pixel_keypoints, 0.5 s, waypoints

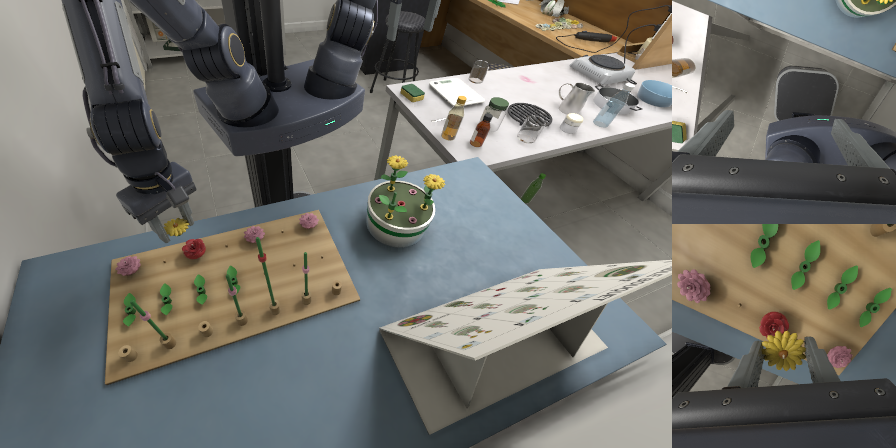R -313 6 639, -6 65 76, -59 59 -55, 45. L 175 -456 763, -6 64 77, -81 42 -41, 110. Camera 632, 6 -64 -76

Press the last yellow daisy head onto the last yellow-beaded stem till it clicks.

R434397493453464482427477509 L587126500553216500592202500
